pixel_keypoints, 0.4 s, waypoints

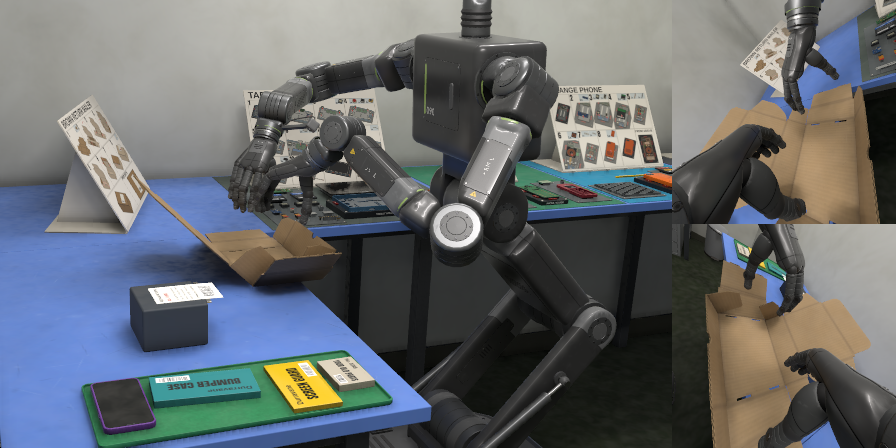R -172 -52 2008, -6 96 29, -35 25 -90, 96, tips 15 -12 123, 21 106 124, 4 106 126, -13 107 122, -28 104 102. L -106 -25 1832, -18 94 29, 87 29 -40, 76, tips 15 -1 124, 21 -93 125, 4 -92 125, -12 -93 122, -28 -93 108. Base. Camera 623, 4 -96 -28

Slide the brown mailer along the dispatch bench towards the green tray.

R414388522429457519394470529t500500500i500500500m500500500r500500500l501499500 L448401511456495501424474516t500500500i500500500m500500500r500500500l500500500 B500500500
